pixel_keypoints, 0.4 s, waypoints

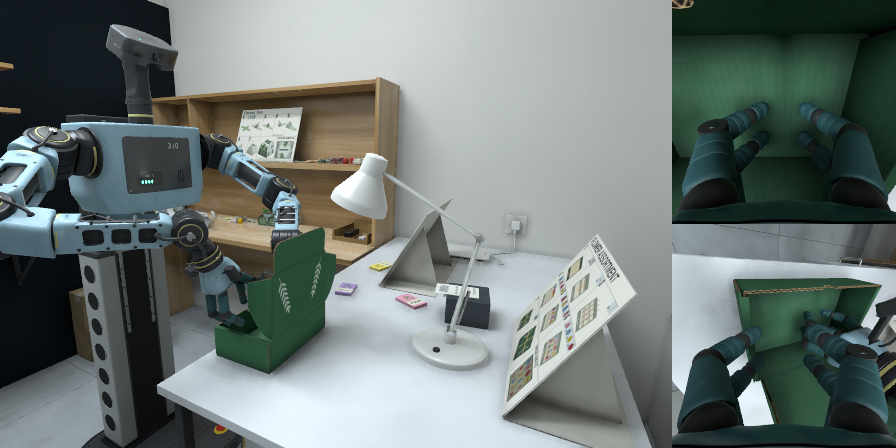R -210 190 811, 33 81 48, 37 -58 73, 44, tips 19 -30 131, 19 30 131, -19 31 131, -19 -30 131. L -121 262 922, -1 98 21, 49 -18 86, 30, tips 19 23 131, 19 -23 131, -19 -24 131, -19 23 131. Base. Camera 1212, 1 -98 -21

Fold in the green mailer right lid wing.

R388560517400640506416615504t500499500i500500500m500500500r500500500 L449564498458624507441640488t500512500i500486501m500488501r500512501 B501501500
